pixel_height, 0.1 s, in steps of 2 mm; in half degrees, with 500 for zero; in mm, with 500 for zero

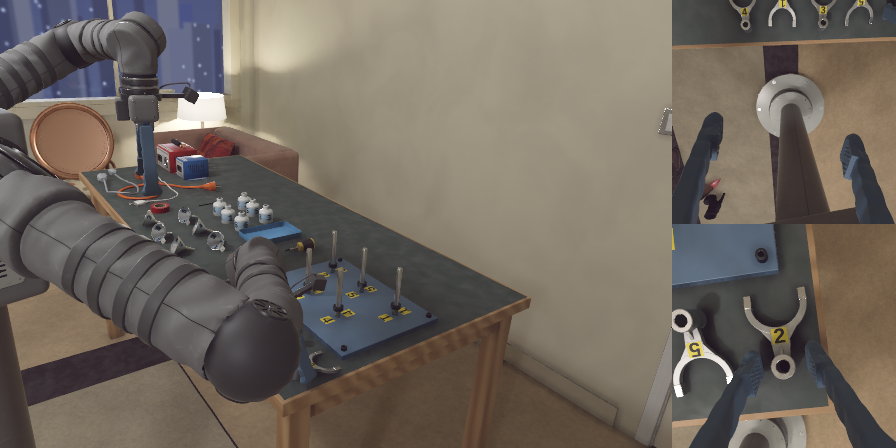R -40 610 817, 28 93 22, 62 0 -79, 46. L -346 297 954, 0 100 0, 41 0 -91, 124. Camera 1436, 2 36 93, 100 -5 0

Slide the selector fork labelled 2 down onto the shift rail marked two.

R297364413500500500460 L147178570
